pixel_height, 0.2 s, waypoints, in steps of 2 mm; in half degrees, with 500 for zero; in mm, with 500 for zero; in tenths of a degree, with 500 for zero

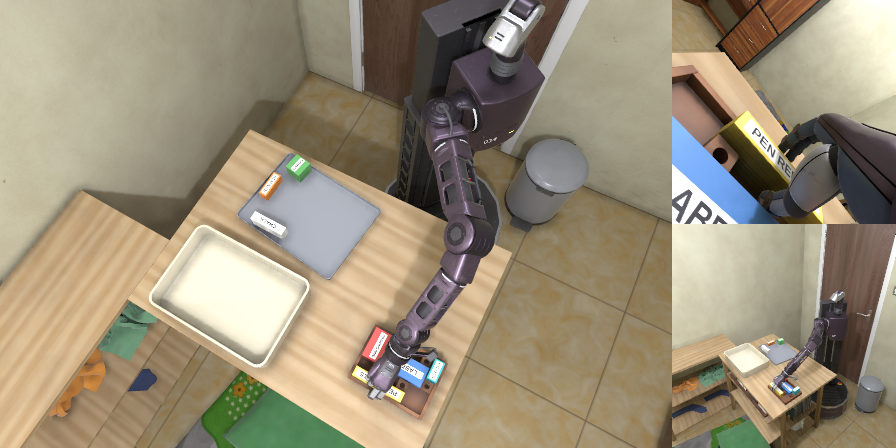R 19 1308 90, -29 95 -10, -45 -23 -86, 40, tips 13 13 104, 20 65 105, 5 66 105, -8 34 53, -18 33 49. Base. Camera 2148, -6 92 38, 100 7 0

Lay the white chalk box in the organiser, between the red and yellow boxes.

R377381436500500500501t500499500i500500500m500500500r500500502l500500501 B500500500
